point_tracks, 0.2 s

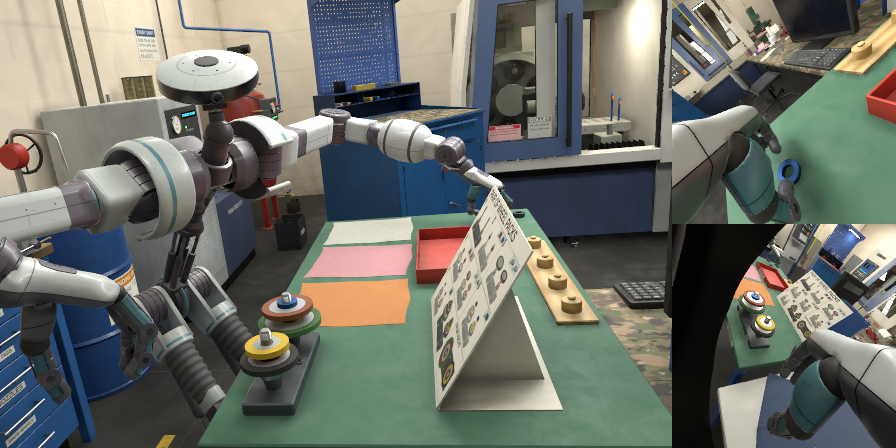R -290 180 656, 11 96 27, 80 -25 55, 58, tips 21 18 154, 30 97 155, 6 97 155. L 508 -25 1797, 15 95 27, -91 2 41, 28, tips 24 -25 133, 25 -92 135, 9 -54 93. Base. Camera 546, -11 -95 -28
0: (70.5, 279.5, 0.624)
1: (59.2, 385.3, 0.635)
2: (127.0, 359.5, 0.678)
3: (0.021, 0.018, 0.154)
4: (0.030, 0.097, 0.155)
5: (0.006, 0.097, 0.155)
10: (486.3, 180.0, 1.765)
11: (481.6, 215.6, 1.807)
12: (496.4, 215.2, 1.787)
13: (0.024, -0.025, 0.133)
14: (0.025, -0.092, 0.135)
15: (0.009, -0.054, 0.093)
base: (0.000, 0.000, 0.000)

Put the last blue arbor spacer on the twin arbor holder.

0: (70.5, 279.5, 0.624)
1: (59.0, 385.4, 0.635)
2: (127.1, 359.4, 0.678)
3: (0.022, 0.018, 0.154)
10: (486.5, 181.6, 1.765)
11: (481.7, 217.2, 1.807)
12: (496.5, 216.8, 1.787)
14: (0.024, -0.092, 0.135)
